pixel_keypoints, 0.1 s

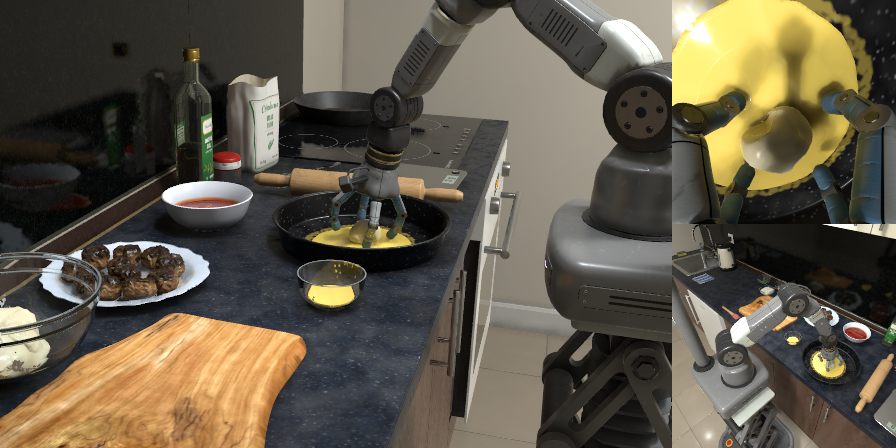R 49 7 1425, -21 86 47, -6 -49 87, 82, tips 0 -48 123, 47 0 123, 0 47 123, -47 0 124. Camera 510, 2 -94 -34

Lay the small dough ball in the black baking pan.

R543412500530528498524483501t500500500i501500500m500502500r499500500
